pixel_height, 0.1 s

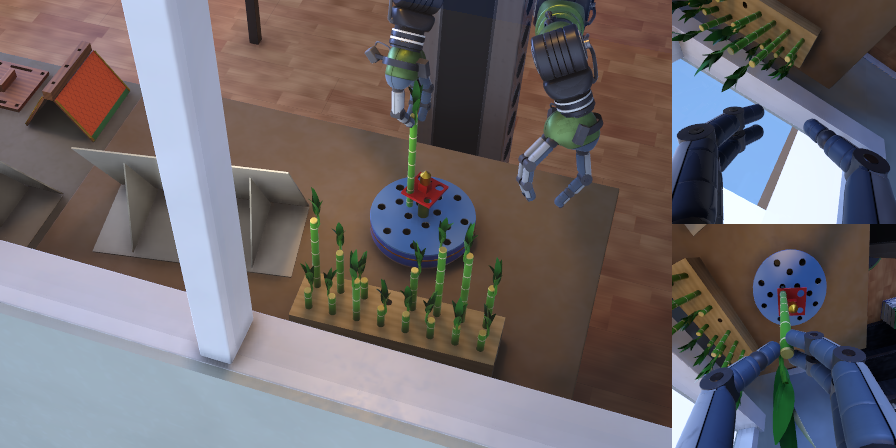R 115 1262 1332, 15 99 -8, 55 -1 83, 5, tips 0 -12 146, 12 10 147, -12 11 147. L 320 1222 1101, -32 83 -46, 94 35 -3, 40, tips 0 29 145, 12 -28 147, -12 -28 147. Base. Camera 1602, -1 76 65, 100 2 0

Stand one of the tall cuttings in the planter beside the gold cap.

R411124319500500500497t500502499i500498499m500499499 L545193380500500500500t500500500i500501500m500501500 B500500500
